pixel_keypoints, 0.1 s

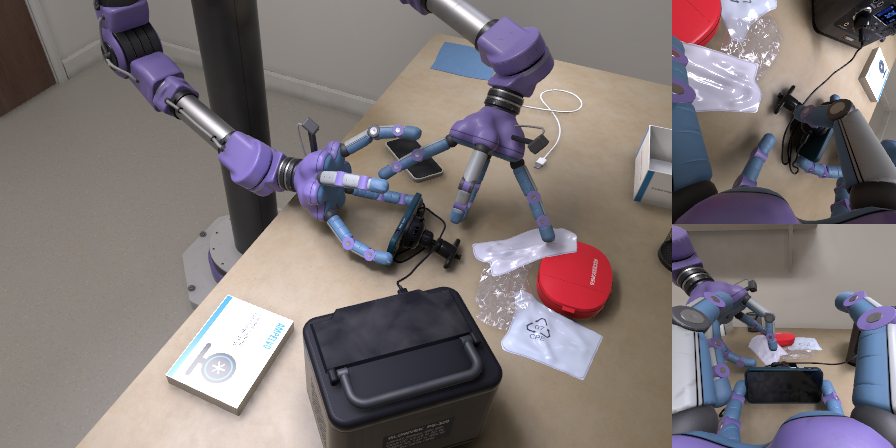R 100 -48 945, 90 20 -39, -22 98 0, 186, tips 0 -102 179, 101 0 179, 1 104 178, -104 -2 178. L 211 -20 987, -34 93 16, -30 6 -95, 46, tips 0 33 179, 146 0 158, 0 -33 179, -146 0 158. Camera 736, 0 -71 -70

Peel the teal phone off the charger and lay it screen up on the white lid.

R499429510578363509552532510t500500500i500500500m491482503r518510504 L648382500620483502624480498t500500500i500500501m500500500r500500501
